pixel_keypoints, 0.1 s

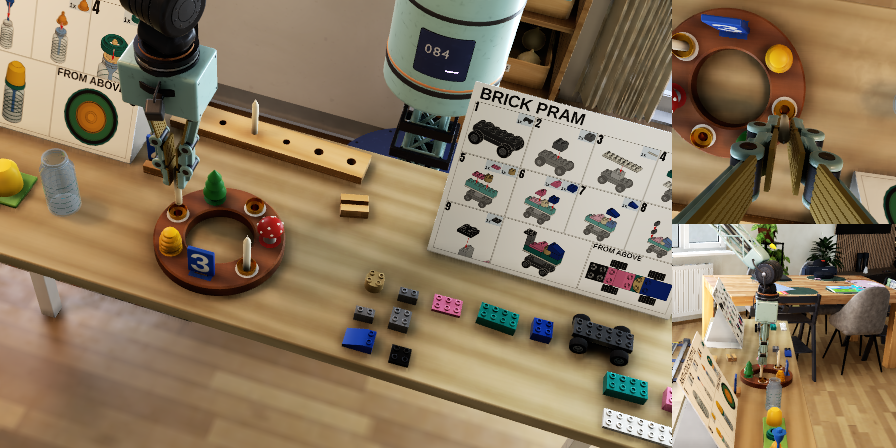R -257 -85 1358, -9 63 77, -96 -27 11, 11. Camera 1123, 10 -64 -76

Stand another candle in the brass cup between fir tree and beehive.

R337345501348429500333423500
